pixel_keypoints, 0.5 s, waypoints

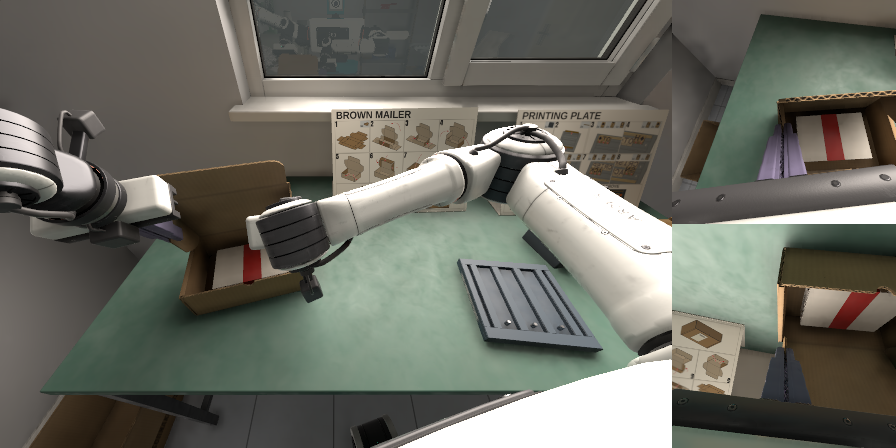R -88 -2 487, -18 -5 98, -98 13 -17, 2. L -301 19 419, -15 27 95, 94 -25 22, 2. Base. Head -16 44. Camera 1206, 0 -72 -69

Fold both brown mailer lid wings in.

R461510539462496525455497527 L295498526343513522334516526 B500500500 E501500
